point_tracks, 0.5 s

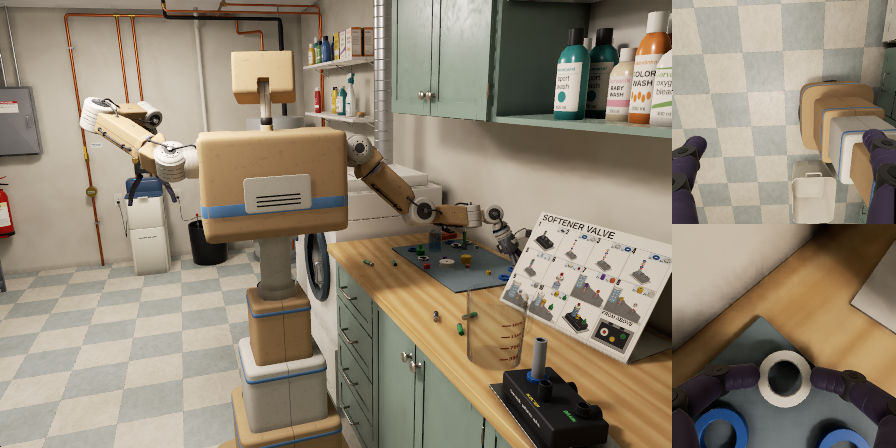R 649 172 1711, 49 87 -5, -50 24 -83, 36, tips 0 -26 130, 0 27 131. L -654 -84 1794, 2 97 26, 96 -10 28, 126, tips 0 75 146, 0 -74 147. Base. Camera 642, -2 -97 -26
0: (507.9, 242.9, 1.717)
1: (527.4, 271.0, 1.735)
2: (524.4, 276.2, 1.688)
3: (0.000, -0.026, 0.130)
4: (0.000, 0.027, 0.131)
10: (147.3, 166.0, 1.763)
11: (172.8, 197.8, 1.814)
12: (129.5, 201.3, 1.774)
13: (0.000, 0.075, 0.146)
14: (0.000, -0.074, 0.147)
base: (0.000, 0.000, 0.000)

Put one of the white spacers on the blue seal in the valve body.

0: (502.3, 233.6, 1.704)
1: (522.7, 260.7, 1.723)
2: (522.5, 264.6, 1.686)
3: (0.000, -0.024, 0.129)
4: (0.000, 0.023, 0.130)
10: (147.2, 166.0, 1.763)
11: (172.7, 197.8, 1.814)
12: (129.4, 201.3, 1.774)
